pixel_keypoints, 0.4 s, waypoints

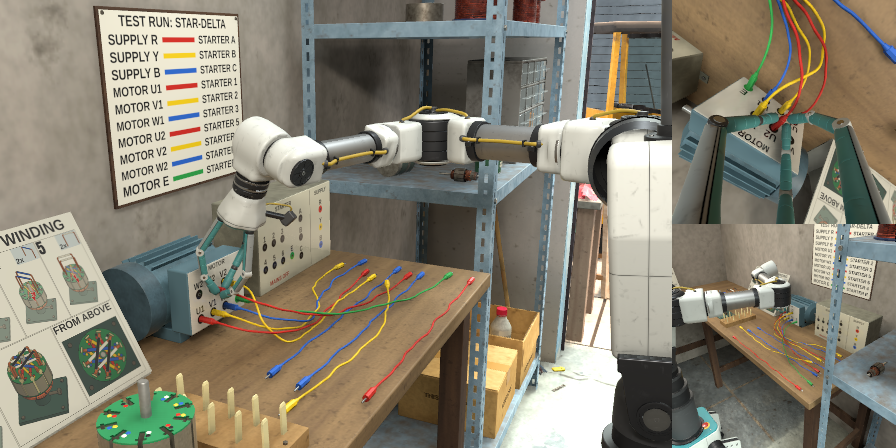R -211 119 1191, -31 86 41, -34 30 -89, 12, tips 0 -16 197, 10 7 198, -4 7 198. Base. Camera 533, -1 -96 -27

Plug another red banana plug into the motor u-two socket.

R410495482398576484389588478t500498501i503501501m495502501 B500500500
